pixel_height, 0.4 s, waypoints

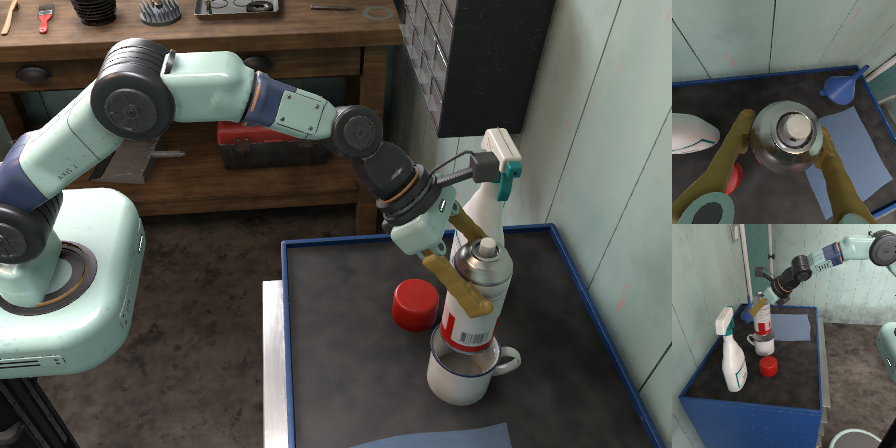R 162 515 439, 66 71 -24, -34 0 -94, 66. Camera 722, 0 70 71, 100 0 0

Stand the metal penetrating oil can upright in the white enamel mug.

R486280207499501500490
